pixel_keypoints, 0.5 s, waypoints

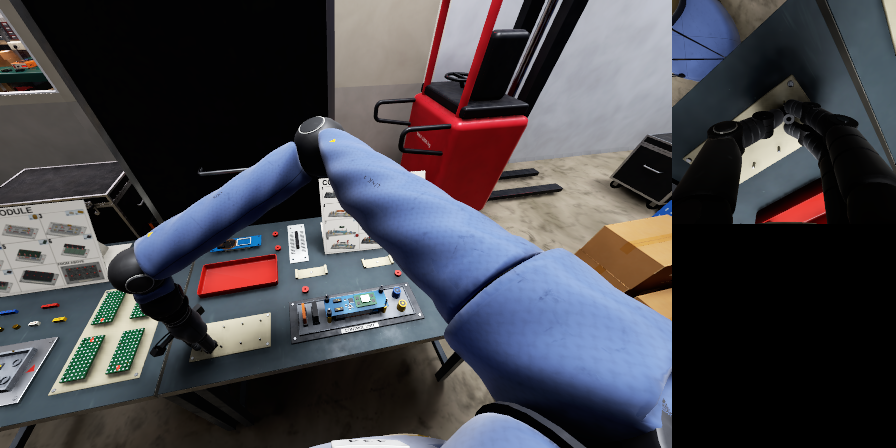R -385 345 716, -5 70 71, -87 -38 31, 0, tips 0 -11 177, 15 10 179, -15 11 178. Base. Head -12 43. Camera 775, 0 -73 -68

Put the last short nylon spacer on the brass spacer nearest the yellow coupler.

R362636469379667473374662472t500504498i500495498m500497499 E499500
